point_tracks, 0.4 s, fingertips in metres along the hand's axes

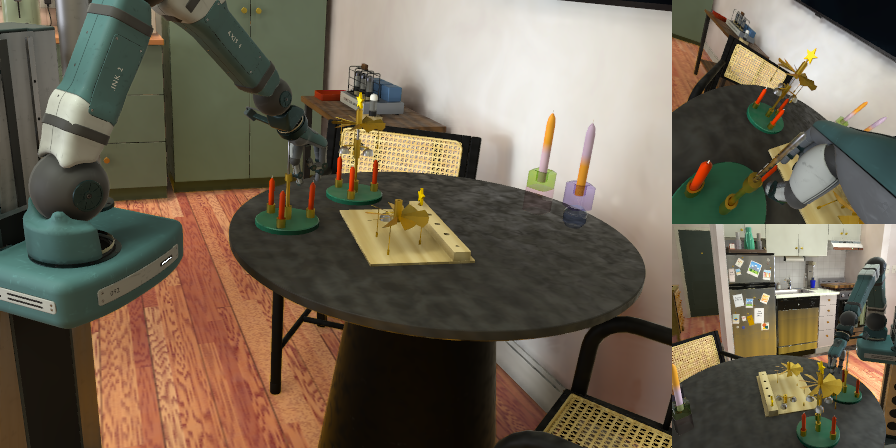R -63 -102 1472, -7 88 47, 75 -26 61, 17, tips 15 28 124, 13 76 127, 7 43 74. Base. Camera 1296, 5 -93 -36
0: (309.4, 125.0, 1.415)
1: (300.0, 178.5, 1.461)
2: (313.0, 174.8, 1.483)
3 thumb: (0.015, 0.028, 0.124)
4 index: (0.013, 0.076, 0.127)
5 middle: (0.007, 0.043, 0.074)
base: (0.000, 0.000, 0.000)

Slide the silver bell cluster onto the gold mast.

0: (325.3, 124.6, 1.398)
1: (315.3, 176.6, 1.454)
2: (327.8, 173.6, 1.470)
4 index: (0.015, 0.067, 0.126)
5 middle: (0.006, 0.043, 0.074)
